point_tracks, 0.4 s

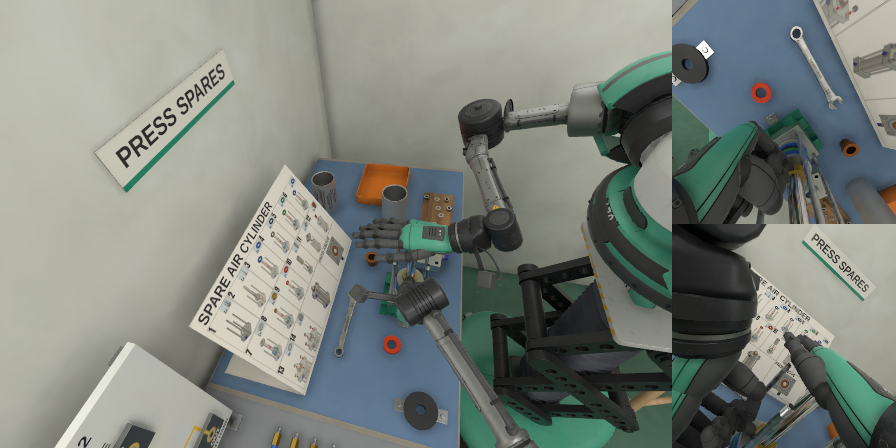R 128 86 686, -34 55 76, -90 -41 -11, 30, tips 55 104 74, 27 143 97, 4 153 101, -18 144 98, -40 123 85. L 161 136 709, 22 -40 89, -1 -91 -41, 0, tips 21 -44 80, 17 -48 124, 6 -44 75, -10 -40 66, -22 -39 60. Base. Camera 729, -10 -67 -74
0: (425.9, 233.6, 0.594)
1: (404.9, 267.7, 0.688)
2: (384.4, 258.4, 0.683)
3: (0.055, 0.104, 0.074)
4: (0.027, 0.143, 0.097)
5: (0.004, 0.153, 0.101)
6: (-0.018, 0.144, 0.098)
7: (-0.040, 0.123, 0.085)
10: (406.2, 320.5, 0.603)
11: (407.9, 280.6, 0.705)
12: (407.2, 288.1, 0.714)
13: (0.021, -0.044, 0.080)
14: (0.017, -0.048, 0.124)
15: (0.006, -0.044, 0.075)
16: (-0.010, -0.040, 0.066)
17: (-0.022, -0.039, 0.060)
base: (0.000, 0.000, 0.000)

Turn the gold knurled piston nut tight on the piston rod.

0: (427.1, 237.3, 0.602)
1: (405.2, 270.1, 0.696)
2: (385.0, 260.7, 0.690)
4: (0.026, 0.143, 0.097)
6: (-0.018, 0.145, 0.098)
10: (403.6, 319.5, 0.606)
11: (402.1, 279.5, 0.710)
12: (401.7, 287.0, 0.718)
13: (0.021, -0.045, 0.080)
14: (0.017, -0.048, 0.125)
15: (0.006, -0.043, 0.075)
17: (-0.022, -0.038, 0.060)
base: (0.000, 0.000, -0.001)
